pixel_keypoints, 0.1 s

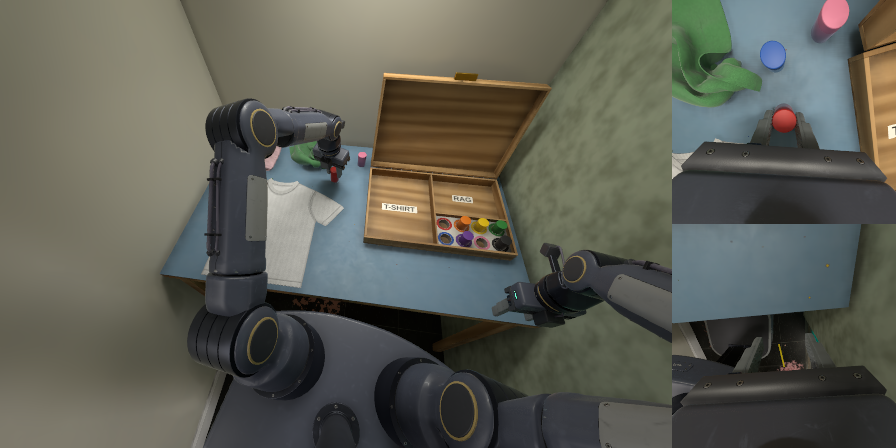R 399 200 565, 0 54 84, 99 12 -8, 60. L -6 -185 894, 10 38 92, 88 41 -26, 31. Base. Head 17 57. Camera 706, 0 -54 -84

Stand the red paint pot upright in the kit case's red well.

R713607500 L494376463504415469493408467
